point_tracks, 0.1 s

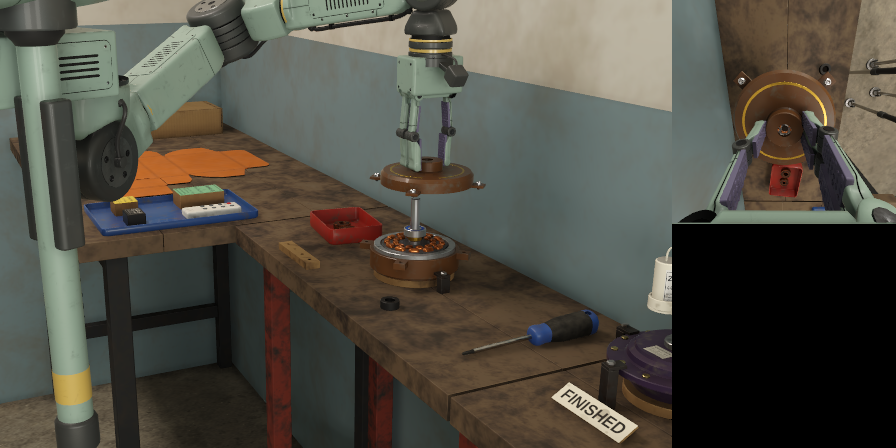R 138 -104 1349, 0 96 28, -90 12 -41, 44. Base. Camera 1282, 0 -96 -28
0: (428.8, 73.4, 1.315)
1: (444.9, 151.9, 1.362)
2: (408.0, 155.8, 1.336)
base: (0.000, 0.000, 0.000)

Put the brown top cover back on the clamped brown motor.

0: (418.9, 84.5, 1.343)
1: (432.0, 161.3, 1.389)
2: (400.9, 164.6, 1.366)
